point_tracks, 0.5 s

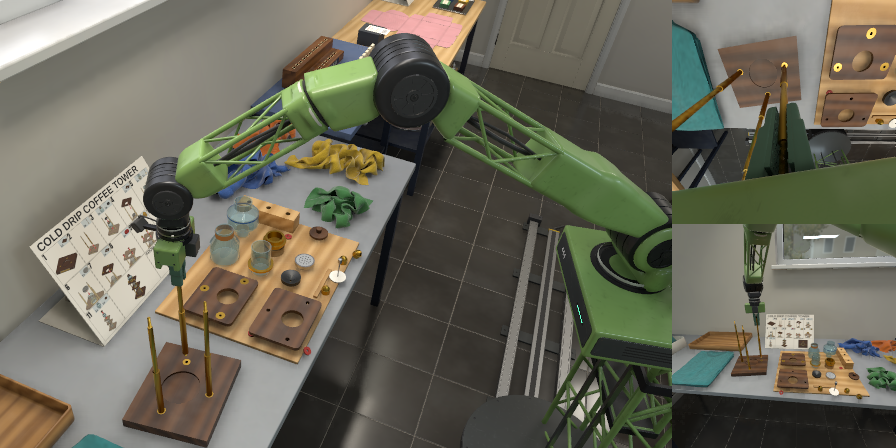R -325 122 1229, -10 77 63, 10 -62 78, 9. Base. Camera 1189, 10 -77 -63
0: (174.0, 238.1, 1.153)
1: (175.9, 286.8, 1.217)
2: (180.1, 277.0, 1.240)
base: (0.000, 0.000, 0.000)

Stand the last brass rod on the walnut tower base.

0: (176.3, 250.1, 1.175)
1: (178.2, 295.9, 1.242)
2: (181.1, 289.0, 1.258)
